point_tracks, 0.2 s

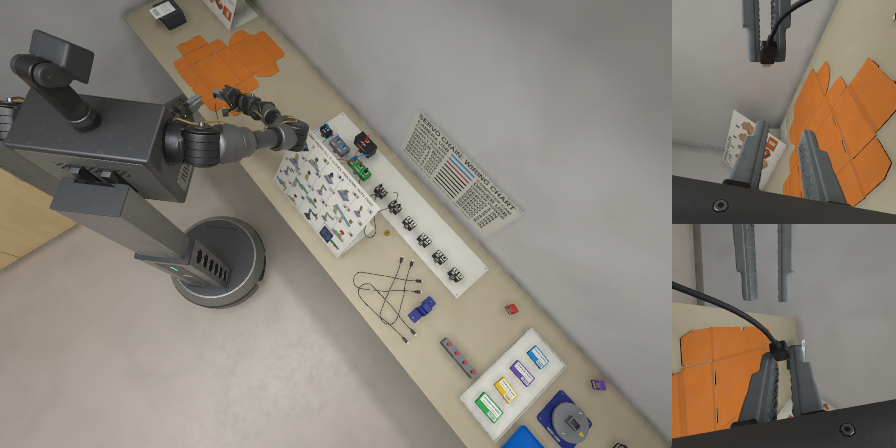R -522 -572 1522, -83 -40 39, -24 -38 -89, 12. L -607 -551 1542, 56 -72 41, -6 46 88, 28. Base. Camera 2284, 6 -32 -94
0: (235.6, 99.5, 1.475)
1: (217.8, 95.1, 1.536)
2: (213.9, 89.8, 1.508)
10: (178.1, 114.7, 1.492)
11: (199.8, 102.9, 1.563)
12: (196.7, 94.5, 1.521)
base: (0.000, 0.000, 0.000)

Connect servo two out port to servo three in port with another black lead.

0: (233.7, 105.1, 1.516)
1: (216.5, 96.3, 1.568)
2: (214.5, 92.8, 1.550)
10: (180.0, 119.5, 1.514)
11: (201.1, 107.6, 1.585)
12: (198.1, 99.4, 1.543)
